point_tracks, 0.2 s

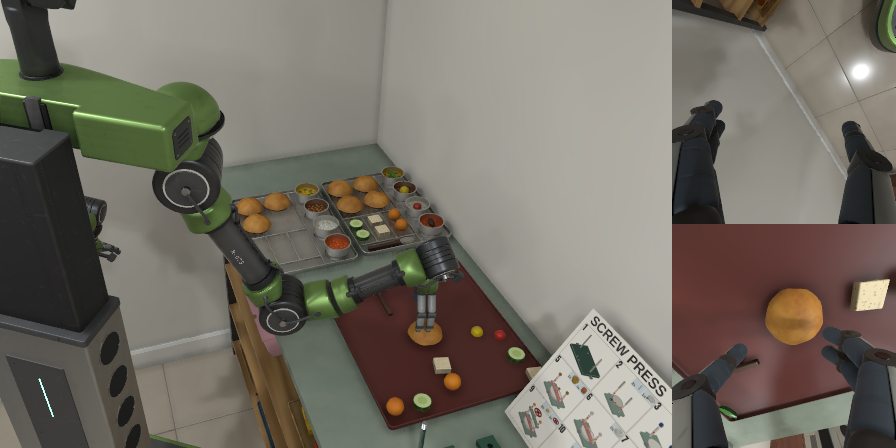R 200 207 1546, -4 80 60, 5 60 -80, 83, tips 0 -50 145, 12 50 147, -12 50 146. L -692 136 1916, 0 52 85, -36 80 -49, 126, tips 0 75 145, 12 -74 147, -12 -74 147. Base. Camera 2002, 3 -80 -59
0: (425.2, 271.8, 1.474)
1: (416.1, 295.1, 1.587)
2: (422.6, 325.6, 1.505)
3: (0.000, -0.050, 0.145)
4: (0.012, 0.050, 0.147)
5: (-0.012, 0.050, 0.146)
10: (86.5, 249.3, 1.814)
11: (86.4, 290.3, 1.880)
12: (112.8, 249.0, 1.952)
13: (0.000, 0.075, 0.145)
14: (0.012, -0.074, 0.147)
15: (-0.012, -0.074, 0.147)
base: (0.000, 0.000, 0.000)

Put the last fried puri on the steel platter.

0: (432.9, 277.0, 1.462)
1: (424.3, 300.4, 1.574)
2: (429.9, 331.3, 1.492)
4: (0.012, 0.049, 0.147)
5: (-0.012, 0.049, 0.146)
10: (86.4, 249.3, 1.814)
11: (86.3, 290.3, 1.881)
12: (112.7, 249.0, 1.952)
